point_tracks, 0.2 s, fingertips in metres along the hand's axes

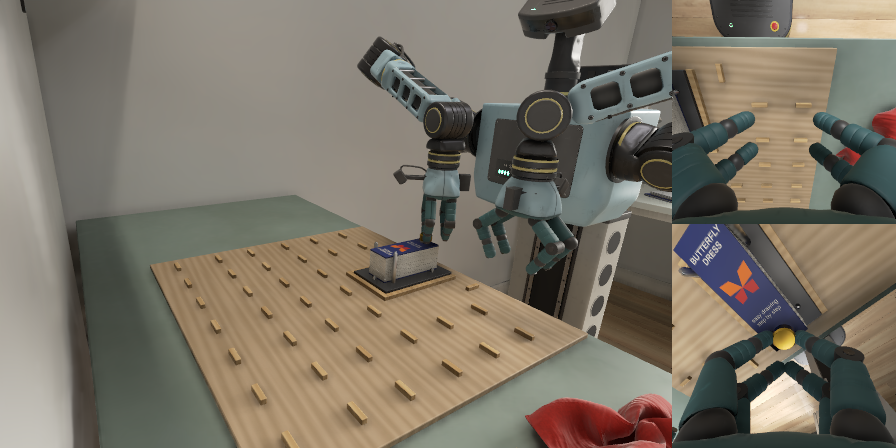R 199 20 812, -3 95 31, 12 -31 94, 19, tips 19 -17 131, 19 18 131, -19 8 128, -19 -6 128. L 279 60 626, -3 95 31, 54 28 -80, 54, tips 19 35 118, 19 -35 118, -19 -35 118, -19 35 118. Base. Camera 357, 3 -95 -31
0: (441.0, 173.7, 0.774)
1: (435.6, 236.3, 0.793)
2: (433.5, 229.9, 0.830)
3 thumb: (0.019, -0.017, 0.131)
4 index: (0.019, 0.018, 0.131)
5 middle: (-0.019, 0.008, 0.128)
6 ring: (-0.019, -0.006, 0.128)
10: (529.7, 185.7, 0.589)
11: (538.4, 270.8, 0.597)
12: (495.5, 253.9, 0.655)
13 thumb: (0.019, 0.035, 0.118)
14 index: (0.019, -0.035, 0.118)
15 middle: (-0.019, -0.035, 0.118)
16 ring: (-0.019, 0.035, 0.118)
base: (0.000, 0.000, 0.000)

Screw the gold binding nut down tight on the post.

0: (439.2, 174.4, 0.764)
1: (429.2, 235.7, 0.793)
2: (436.4, 233.2, 0.809)
3 thumb: (0.019, -0.010, 0.128)
4 index: (0.019, 0.004, 0.126)
5 middle: (-0.019, 0.005, 0.126)
6 ring: (-0.019, -0.004, 0.126)
10: (529.6, 185.7, 0.589)
11: (538.3, 270.8, 0.597)
12: (495.3, 253.9, 0.655)
13 thumb: (0.019, 0.034, 0.117)
15 middle: (-0.019, -0.036, 0.118)
